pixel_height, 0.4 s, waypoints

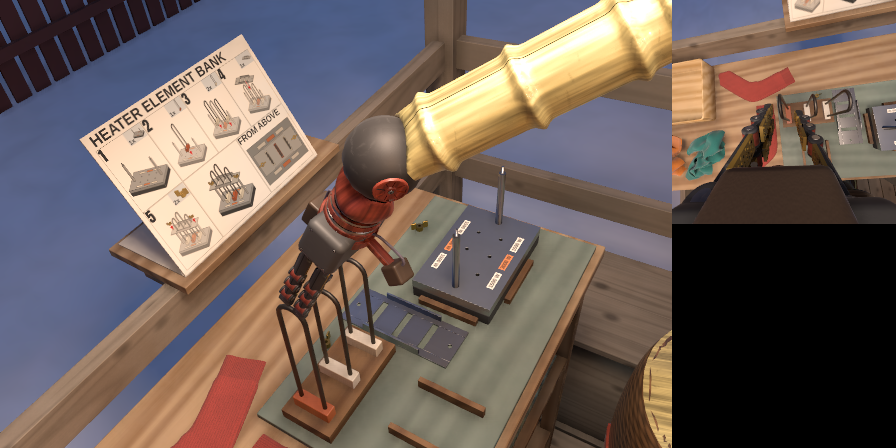R -108 596 548, -41 89 22, 62 9 78, 34. Camera 936, -8 66 75, 99 12 0

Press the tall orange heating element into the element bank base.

R296296341508492495500
